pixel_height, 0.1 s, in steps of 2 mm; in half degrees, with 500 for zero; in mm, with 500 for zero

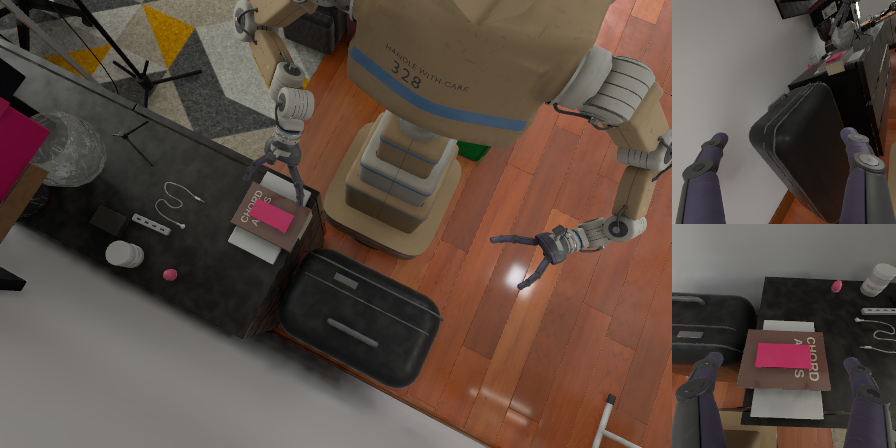R -170 973 296, -31 71 -63, -90 0 44, 126, tips 0 -78 144, 0 78 145. L 451 1047 117, -94 12 -31, -23 44 87, 126, tips 0 75 146, 0 -74 147. Camera 1858, -1 98 21, 100 1 0

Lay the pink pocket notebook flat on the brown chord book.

R272185449500501501500t500500500i500500500 L508261405
